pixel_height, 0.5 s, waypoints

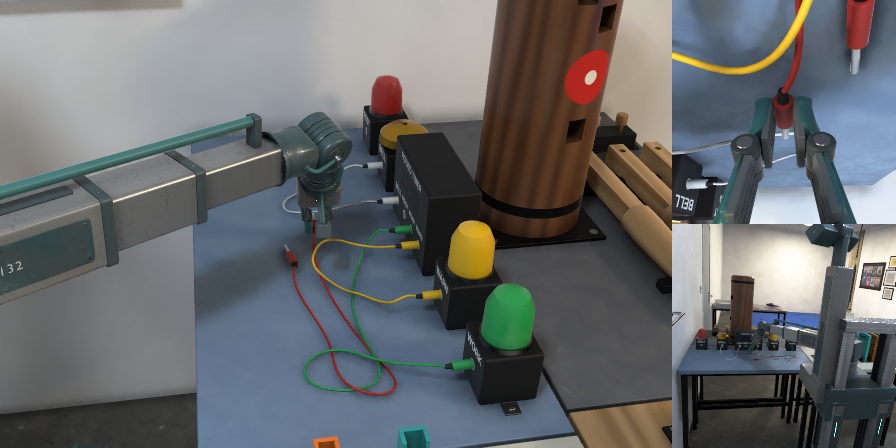R -29 742 1156, -6 91 41, -99 0 -14, 13. Base. Camera 792, 1 54 84, 100 -1 0

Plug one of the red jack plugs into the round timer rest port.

R324214058501547500487 B500500500
